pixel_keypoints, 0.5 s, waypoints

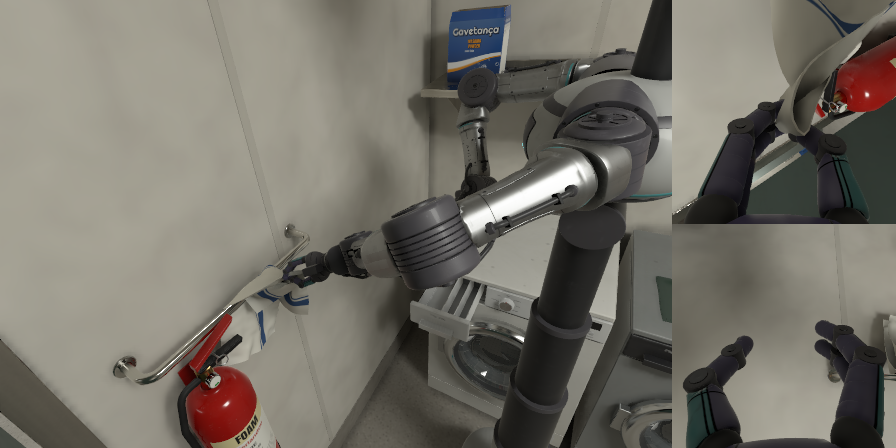R 256 4 938, -40 49 77, -45 63 -63, 43, tips 0 -27 96, 8 26 97, -8 27 97. L -91 100 691, -78 30 55, 36 93 0, 0, tips 0 2 96, 8 0 97, -8 1 96. Camera 1803, -13 -83 -54

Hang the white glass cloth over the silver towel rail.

R626465500598491498592510503t500499500i500500500m500500500 L517629579474650577470640570t500469468i500527478m500524480
